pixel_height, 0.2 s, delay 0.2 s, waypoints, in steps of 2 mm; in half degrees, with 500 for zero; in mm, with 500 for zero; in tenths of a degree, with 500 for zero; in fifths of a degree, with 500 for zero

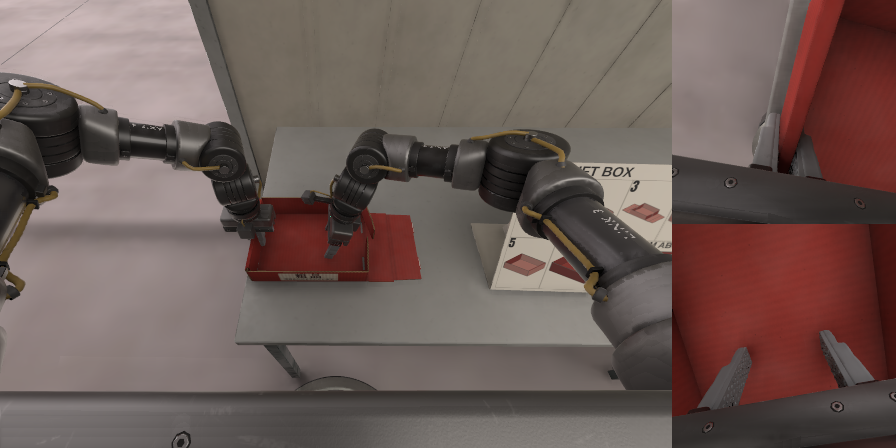R -17 629 392, -27 96 0, 0 0 100, 72. L -199 624 389, 0 100 0, 100 0 0, 11. Base. Head 0 55. Camera 1446, 0 82 58, 100 0 0

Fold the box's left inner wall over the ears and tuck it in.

R329242403500500499501 L258240408500500499502 E498500
